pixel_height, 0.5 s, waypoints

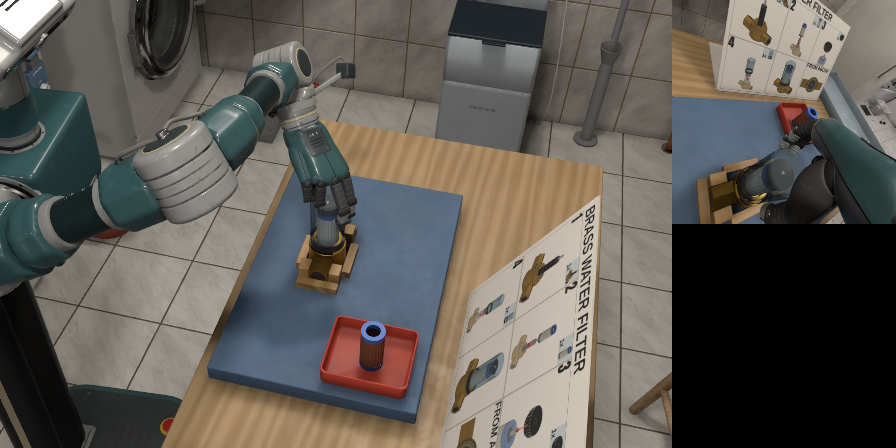R 1 899 952, 0 100 0, 54 0 -84, 67, tips 15 6 124, 24 88 125, 7 88 125, -10 41 61, -22 40 55. Camera 1061, 1 70 71, 100 -1 0

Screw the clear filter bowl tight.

R327201164500376500501t500499500i500500500m500501500r500500503l501500504
